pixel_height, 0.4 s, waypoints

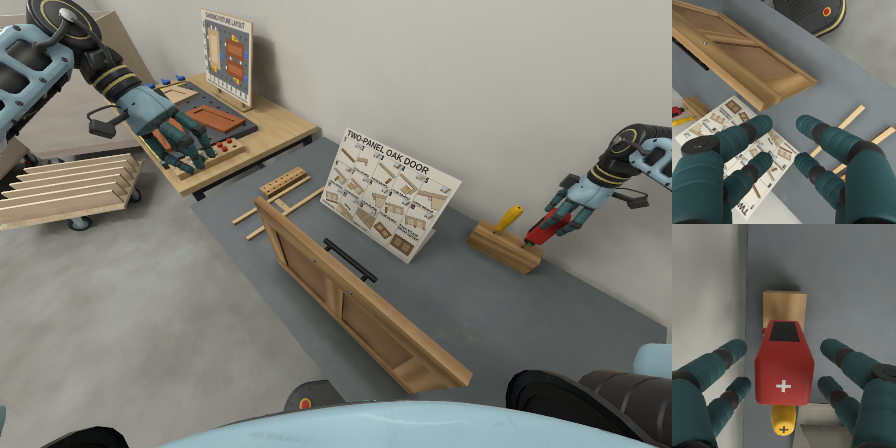R 586 459 384, 0 100 -1, -62 -1 -79, 60, tips 19 -38 131, 19 38 131, -19 38 131, -19 -38 131. L -278 271 383, 48 87 -12, -84 50 21, 18, tips 19 17 131, 19 -17 131, -19 -18 131, -19 17 131. Base. Camera 665, 0 78 63, 100 0 0

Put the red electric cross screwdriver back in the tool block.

R582195292500500500500t500499500i500500500m500500500r500500500 L197159394500500500501t500499500i500500500m500500500r500499500 B500500500
